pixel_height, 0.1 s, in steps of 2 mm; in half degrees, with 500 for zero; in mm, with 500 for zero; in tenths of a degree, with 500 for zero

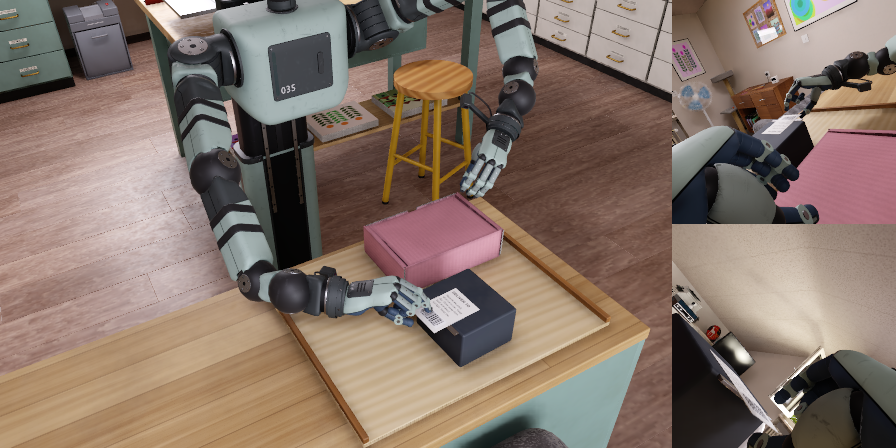R 88 710 691, 75 65 -13, 64 -76 -11, 18, tips 13 18 104, 13 61 105, 5 36 63, -8 34 55. L 210 666 982, -53 82 -20, 7 28 96, 23, tips 13 -21 105, 17 -57 105, 3 -57 105, -11 -57 102. Base. Camera 1683, -3 60 80, 100 5 0

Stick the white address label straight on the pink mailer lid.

R426315485500500500501t500500500i500500500m500500500r500500500 L465184509500500500499t500500500i500500500m500500500r500500500 B500500500
